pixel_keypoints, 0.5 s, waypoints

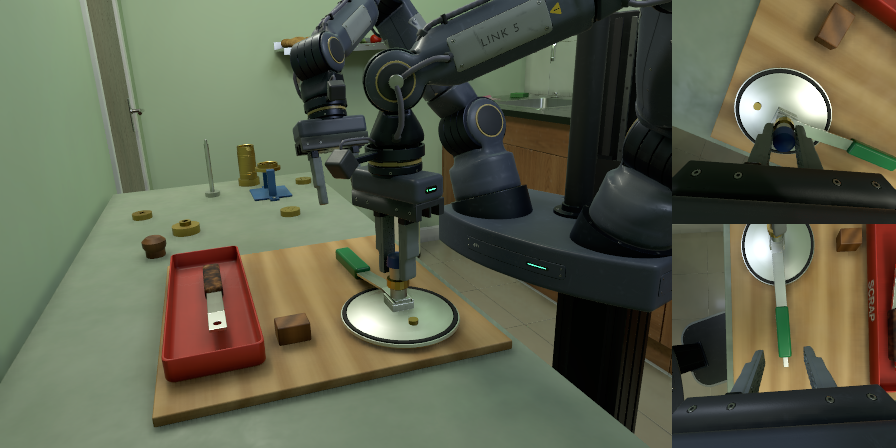R 7 -47 817, 17 99 -2, -94 15 -29, 48. L 77 52 638, 6 95 30, -61 -20 76, 26. Base. Camera 332, -6 -95 -30

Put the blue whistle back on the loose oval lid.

R491345500 L558423502541552516580574487 B500500500
